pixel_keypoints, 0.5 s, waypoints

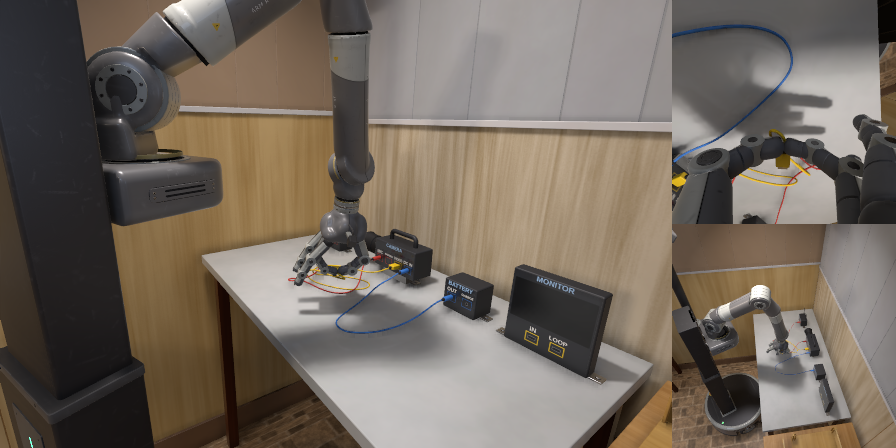R 3 125 925, -11 91 40, -99 -5 -16, 0, tips 0 -12 158, 30 98 175, 0 9 161, -30 100 174. Base. Camera 462, 2 -96 -27

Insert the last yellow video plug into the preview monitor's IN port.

R550524411548593414539592422t500503498i500501500m500494497r500499500
